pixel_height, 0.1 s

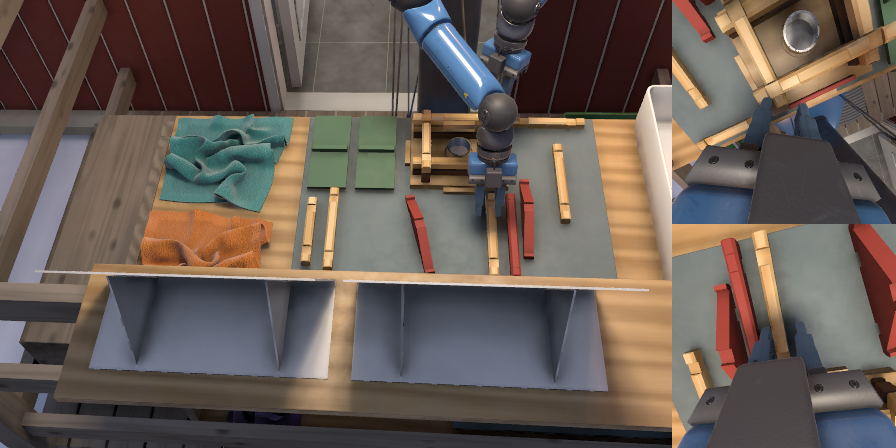R 232 1286 910, -3 93 -36, -100 0 8, 30. L 269 1221 1174, -16 97 -20, -76 0 65, 32. Base. Camera 1366, -6 82 57, 100 7 0

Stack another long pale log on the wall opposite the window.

R493208078500500499500 L497091147500472500500 B500500500
